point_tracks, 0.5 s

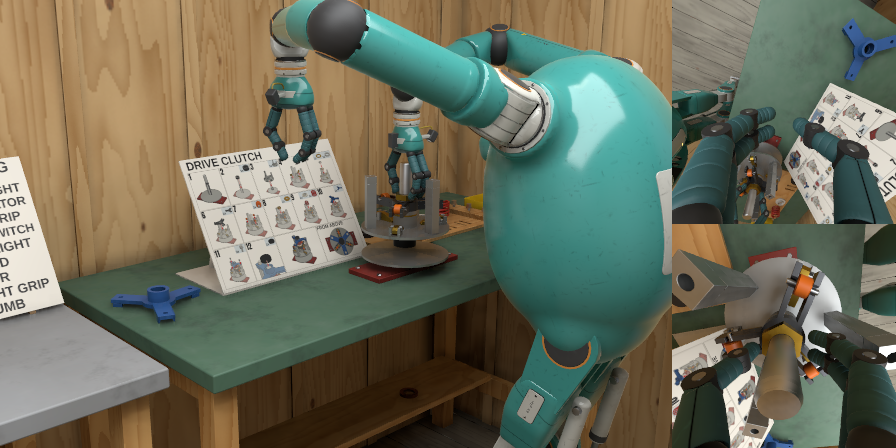R 156 -76 1886, 1 96 27, 56 22 -80, 53, tips 0 -36 145, 12 34 146, -12 34 146. L -84 -134 1597, 0 96 27, -88 -12 45, 19, tips 0 19 145, 12 -17 147, -12 -17 147. Base. Camera 604, -1 -96 -26
0: (405.3, 136.1, 1.854)
1: (394.6, 186.1, 1.915)
2: (415.1, 192.1, 1.857)
3: (0.000, -0.036, 0.145)
4: (0.012, 0.034, 0.146)
5: (-0.012, 0.034, 0.146)
10: (289.8, 89.2, 1.565)
11: (282.2, 151.8, 1.606)
12: (299.8, 153.6, 1.588)
13: (0.000, 0.019, 0.145)
14: (0.012, -0.017, 0.147)
15: (-0.012, -0.017, 0.147)
base: (0.000, 0.000, 0.000)

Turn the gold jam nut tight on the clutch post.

0: (405.4, 136.3, 1.854)
1: (390.7, 189.1, 1.890)
2: (419.1, 189.5, 1.883)
3: (0.000, -0.031, 0.145)
4: (0.012, 0.029, 0.146)
5: (-0.012, 0.029, 0.146)
10: (289.8, 88.9, 1.564)
11: (282.2, 151.6, 1.606)
12: (299.8, 153.4, 1.588)
15: (-0.012, -0.018, 0.147)
